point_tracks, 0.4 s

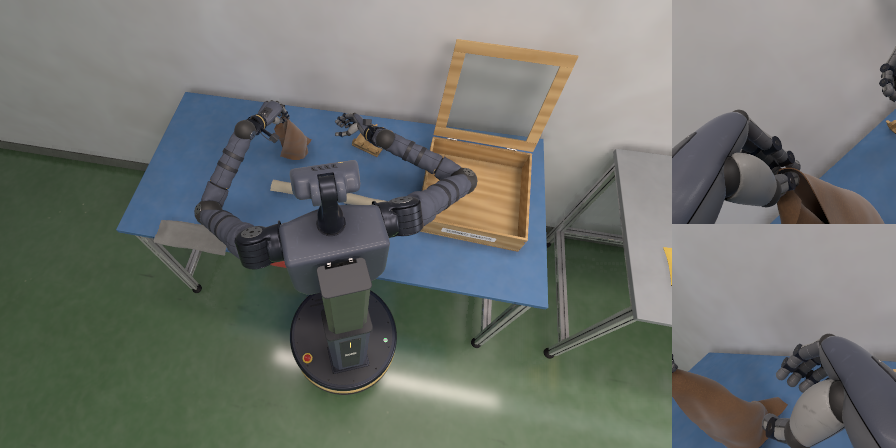R 10 -376 1635, -86 16 48, 4 -92 39, 40, tips 15 20 124, 21 74 125, 4 75 125, -13 75 121, -27 77 109. L -196 -410 1609, 32 -1 95, -40 90 14, 0, tips 16 -40 124, 23 -51 126, 4 -49 125, -12 -47 122, -28 -49 110. Base. Camera 2341, -4 -47 -88
0: (365.1, 118.3, 1.578)
1: (337.2, 133.3, 1.624)
2: (337.8, 120.6, 1.647)
3: (0.015, 0.020, 0.124)
4: (0.021, 0.074, 0.125)
5: (0.004, 0.075, 0.125)
6: (-0.013, 0.075, 0.121)
7: (-0.027, 0.077, 0.109)
10: (269.4, 108.5, 1.496)
11: (282.9, 118.9, 1.611)
12: (284.9, 114.0, 1.608)
13: (0.016, -0.040, 0.124)
14: (0.023, -0.051, 0.126)
15: (0.004, -0.049, 0.125)
16: (-0.012, -0.047, 0.122)
17: (-0.028, -0.049, 0.110)
base: (0.000, 0.000, 0.000)

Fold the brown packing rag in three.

0: (365.1, 118.4, 1.578)
1: (337.2, 133.3, 1.624)
2: (337.8, 120.6, 1.647)
3: (0.015, 0.019, 0.124)
10: (269.7, 94.9, 1.441)
11: (281.4, 107.5, 1.558)
12: (283.1, 102.3, 1.557)
13: (0.017, -0.058, 0.117)
14: (0.020, -0.039, 0.121)
15: (0.004, -0.045, 0.123)
